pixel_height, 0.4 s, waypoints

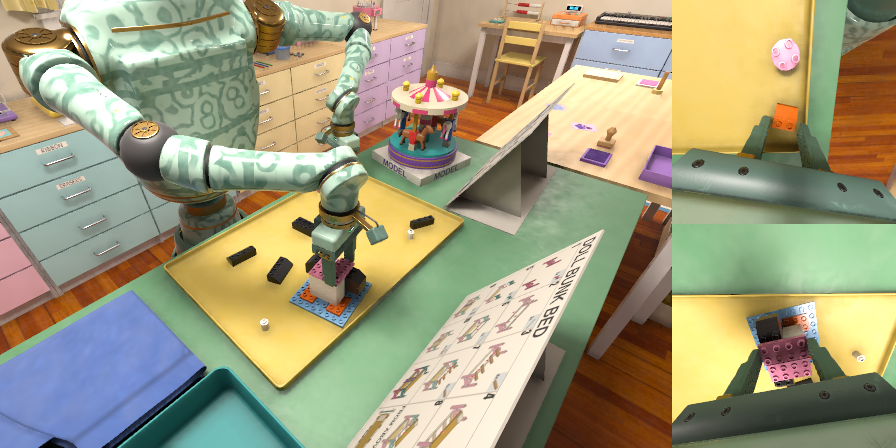R 1 503 501, 0 100 1, -52 1 -86, 63. L 12 557 972, -1 100 0, -53 0 85, 39. Base. Camera 598, -1 62 78, 100 1 0

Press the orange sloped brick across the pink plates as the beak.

R337266093500500500490 L342171032500500500461 B500500500
